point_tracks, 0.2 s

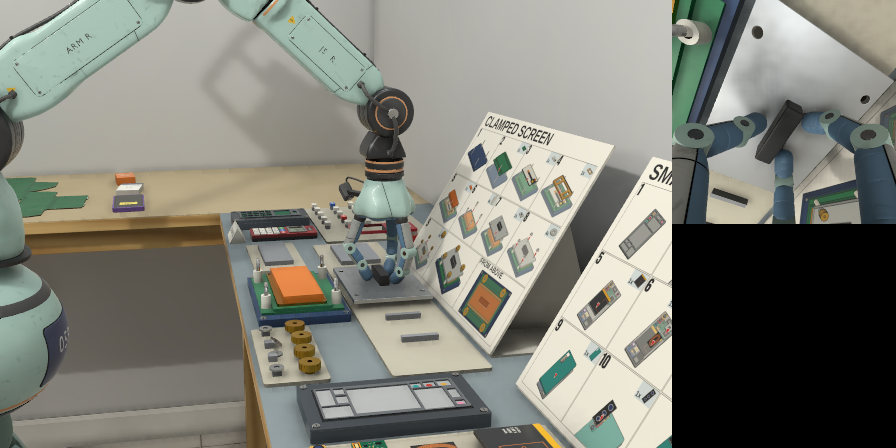R 75 74 1290, 1 97 24, 98 -5 18, 36, tips 0 -26 146, 23 13 147, -22 13 147. Base. Camera 410, -1 -97 -24
0: (383.3, 195.3, 1.261)
1: (365.5, 271.0, 1.285)
2: (400.0, 268.9, 1.294)
3: (0.000, -0.026, 0.146)
4: (0.023, 0.013, 0.147)
5: (-0.022, 0.013, 0.147)
base: (0.000, 0.000, 0.000)

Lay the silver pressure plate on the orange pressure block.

0: (383.3, 195.1, 1.261)
1: (366.0, 270.9, 1.285)
2: (399.7, 268.7, 1.294)
3: (0.000, -0.024, 0.146)
4: (0.021, 0.012, 0.146)
5: (-0.020, 0.012, 0.147)
